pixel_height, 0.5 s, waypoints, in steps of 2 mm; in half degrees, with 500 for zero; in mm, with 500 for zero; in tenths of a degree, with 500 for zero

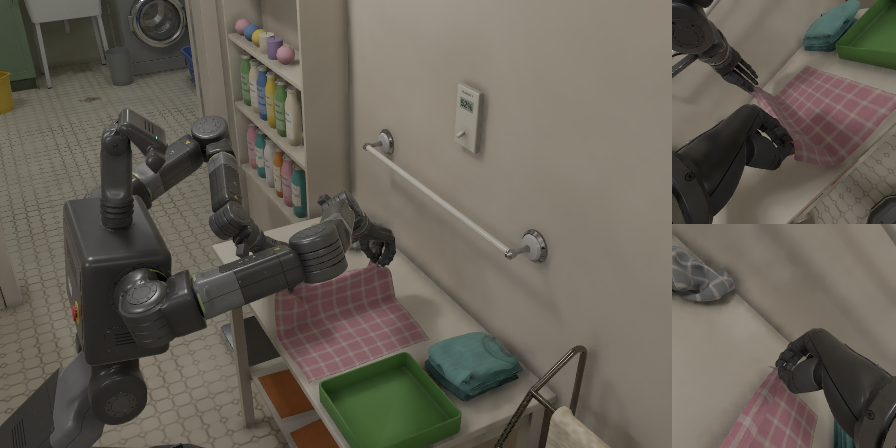R 74 982 1497, 3 100 2, 81 -3 58, 0, tips 14 47 121, 22 57 125, 4 57 125, -12 52 122, -28 53 109. L -147 983 1392, 6 100 0, -98 6 -20, 0, tips 16 -45 121, 20 -58 126, 5 -54 124, -13 -50 122, -28 -52 109. Base. Camera 1841, -1 50 86, 100 2 0

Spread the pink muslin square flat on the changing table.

R365267402499504502500t505519490i498483493m500492496r500500500l500500500 L279293401499490504500t503480490i500519492m500507497r500500500l500500500 B500500500
